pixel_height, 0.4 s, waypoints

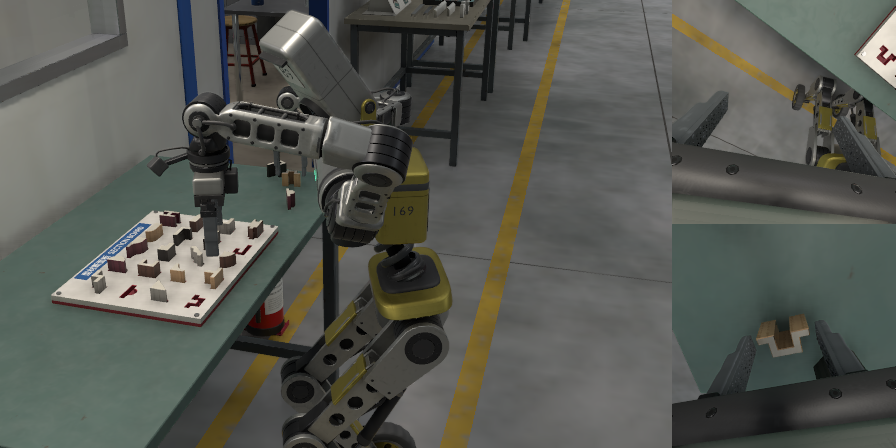R -132 862 2189, 0 100 0, -99 0 10, 63. L -210 613 1272, 0 100 0, -7 0 100, 110. Base. Camera 907, 0 42 91, 100 1 0

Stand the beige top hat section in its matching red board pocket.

R290174034500501500500
